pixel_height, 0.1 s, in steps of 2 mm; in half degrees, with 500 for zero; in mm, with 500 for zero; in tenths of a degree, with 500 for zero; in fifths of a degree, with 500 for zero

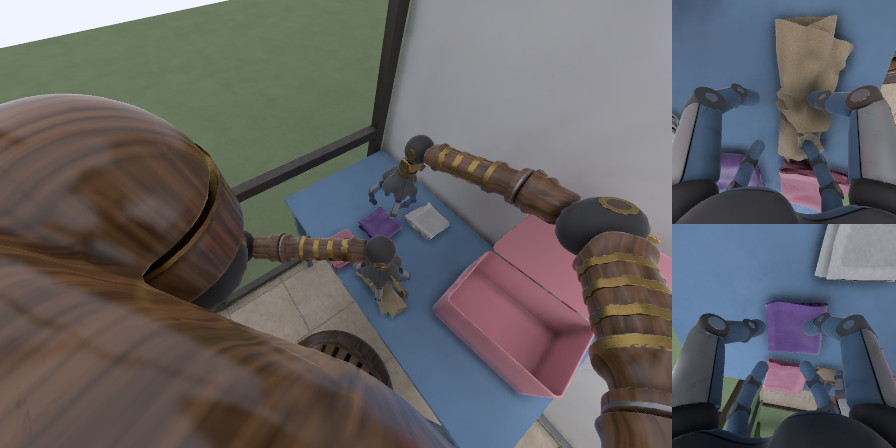R 203 755 563, -13 99 6, -9 4 -99, 79, tips 0 -49 179, 49 0 179, 0 49 179, -50 0 178. L 169 852 304, 19 98 11, -21 15 -97, 98, tips 0 58 178, 59 0 179, 0 -59 179, -58 -1 178. Base. Head 35 58. Camera 1684, 0 85 53, 100 0 0

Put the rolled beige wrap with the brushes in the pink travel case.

R387202465500500500501t500500500i500500500m500500500r501500500 L381275414501500499503t500503501i500500500m500500500r496502502 B500500500 E499500
